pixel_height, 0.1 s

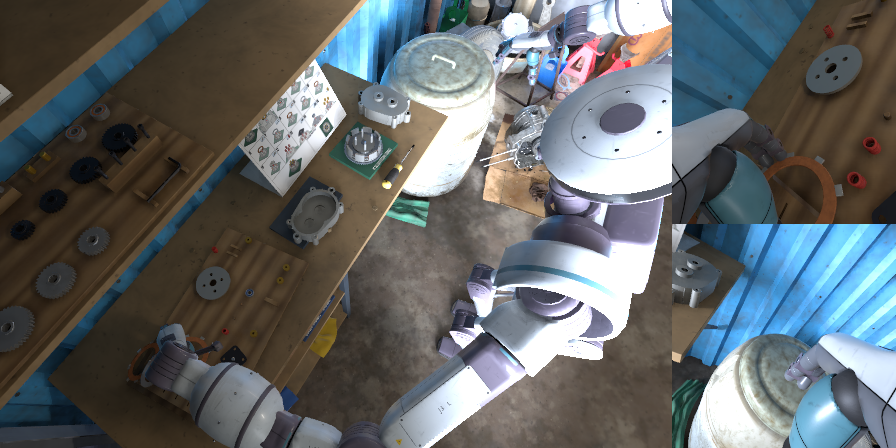R 566 1033 1074, 1 100 0, -68 0 73, 119, tips 21 -14 152, 30 130 154, 6 130 155. L -472 1113 148, -9 97 -22, 60 -12 -79, 104, tips 21 4 153, 34 -118 154, 10 -122 154. Base. Camera 1185, -5 90 43, 100 5 0

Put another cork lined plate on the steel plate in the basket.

R514069151t500500500 L183353082500500500485t501487502i500506501m499505500 B500500500
